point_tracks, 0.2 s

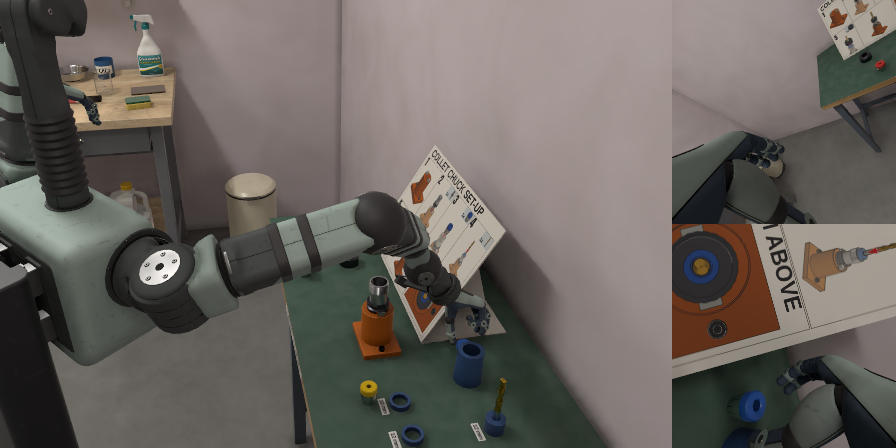R 262 220 1249, 13 95 29, 87 -25 42, 52, tips 13 6 105, 20 71 105, 5 71 106, -8 34 55. L -569 -213 1369, -1 86 51, -63 39 -67, 81, tips 13 10 103, 18 -89 104, 3 -89 105, -11 -90 102. Base. Camera 895, 1 -86 -51
0: (461.1, 277.5, 1.214)
1: (451.4, 338.8, 1.234)
2: (479.7, 327.1, 1.264)
3: (0.013, 0.006, 0.105)
4: (0.020, 0.071, 0.105)
5: (0.005, 0.071, 0.106)
6: (-0.008, 0.034, 0.055)
10: (63.8, 72.3, 1.308)
11: (54.2, 132.8, 1.336)
12: (96.0, 119.6, 1.403)
13: (0.013, 0.010, 0.103)
14: (0.018, -0.089, 0.104)
15: (0.003, -0.089, 0.105)
16: (-0.011, -0.090, 0.102)
base: (0.000, 0.000, 0.000)

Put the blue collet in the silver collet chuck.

0: (461.3, 277.4, 1.214)
1: (451.5, 338.7, 1.233)
2: (479.8, 326.9, 1.264)
3: (0.013, 0.007, 0.105)
10: (63.5, 72.3, 1.307)
11: (54.0, 132.9, 1.335)
12: (95.8, 119.6, 1.402)
base: (0.000, 0.000, 0.001)
